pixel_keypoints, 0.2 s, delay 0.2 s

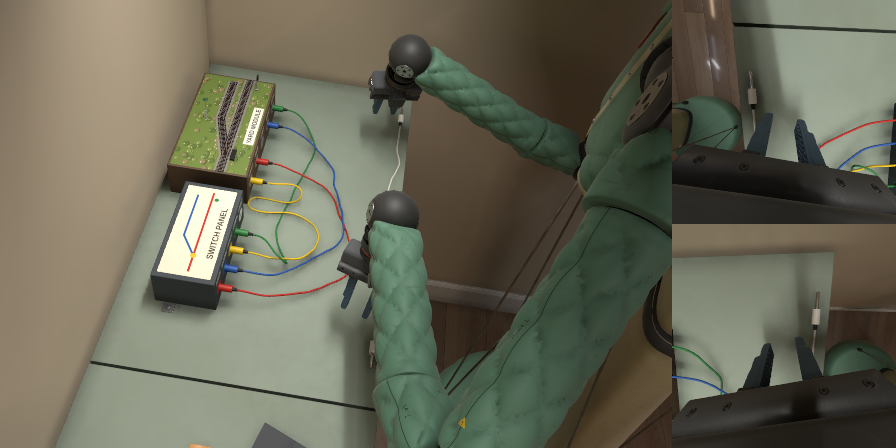R 114 -271 1663, -19 37 91, 98 0 20, 32. L 38 151 1308, -28 79 55, -91 -41 13, 32. Camera 1174, 8 -63 -77

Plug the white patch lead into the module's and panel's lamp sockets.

R577289520556326522576334517 L556573503527645498554654505
